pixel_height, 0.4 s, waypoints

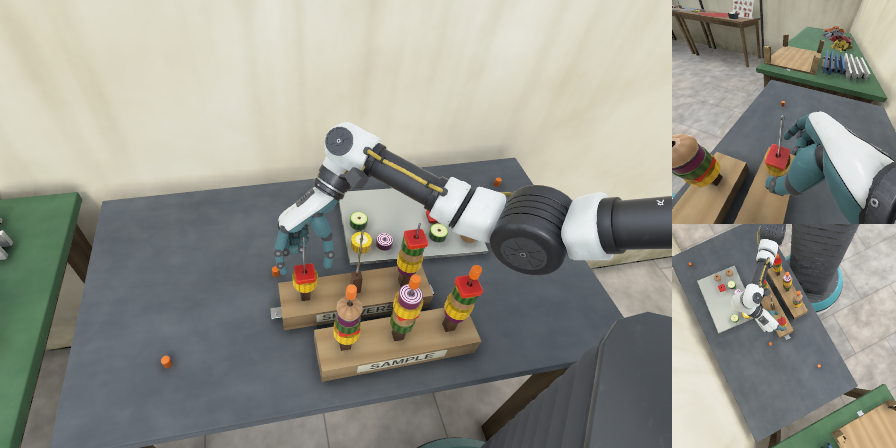R -33 644 450, 10 86 -50, -98 0 -20, 43, tips 15 7 125, 15 87 125, 6 44 74, -10 40 66, -22 39 60. Base. Camera 791, 3 76 65, 100 -4 0

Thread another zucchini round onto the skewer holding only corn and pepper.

R350231167500525500492t500505500i500494501m500500500r500501499l500500500
